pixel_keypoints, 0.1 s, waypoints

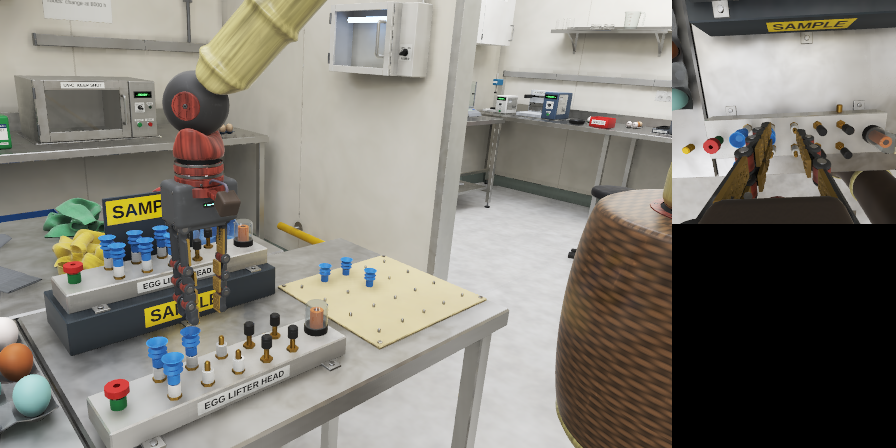R -189 111 744, -4 95 30, 75 -17 64, 35. Base. Camera 1319, 5 -95 -31

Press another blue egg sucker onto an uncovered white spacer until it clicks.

R389481565374599564406586561 B500500500
